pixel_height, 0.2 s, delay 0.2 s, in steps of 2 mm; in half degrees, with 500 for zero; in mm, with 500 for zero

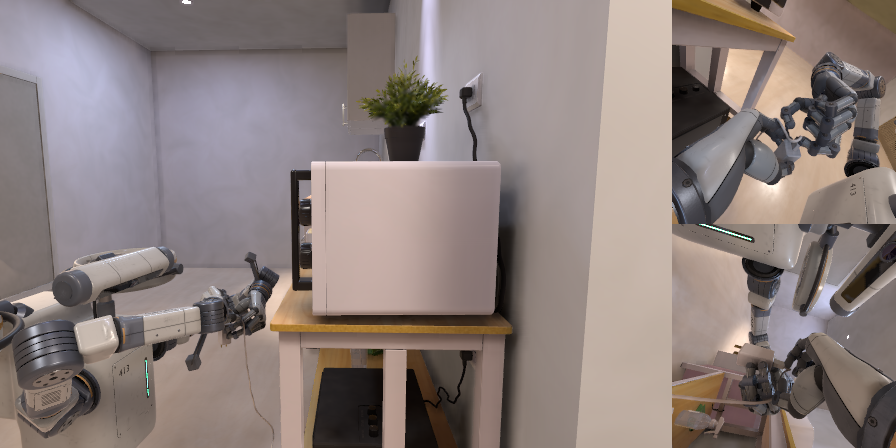R -263 347 968, 42 38 82, -85 -16 51, 8, tips 17 30 106, 18 64 108, 7 43 74, -10 40 66, -22 39 59. L -276 384 965, -69 43 -59, -67 -8 74, 23, tips 10 -27 124, 25 -64 126, 7 -67 127, -10 -43 56, -22 -42 51. Camera 1067, 0 12 99, 100 0 0

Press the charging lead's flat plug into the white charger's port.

R231314360499500500504t499492500i500502498m500500500r500500500l500500500 L226326344499500500485t507468488i497518494m499519492r500500500l500500500
